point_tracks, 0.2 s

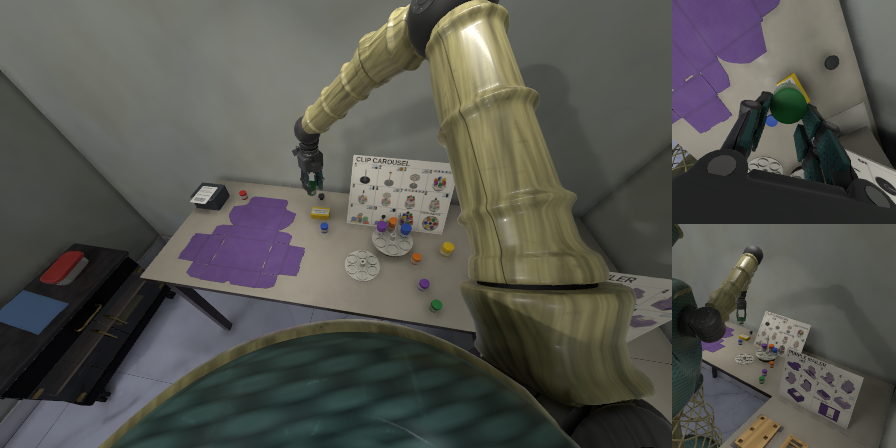R -93 -156 904, 0 65 76, 83 -42 37, 41. Base. Camera 780, 0 -65 -76
0: (309.4, 158.6, 0.813)
1: (305.3, 187.1, 0.893)
2: (318.3, 181.7, 0.915)
base: (0.000, 0.000, 0.000)

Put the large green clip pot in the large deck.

0: (310.7, 156.6, 0.784)
1: (306.7, 186.3, 0.864)
2: (319.5, 181.0, 0.885)
base: (0.000, 0.000, -0.001)
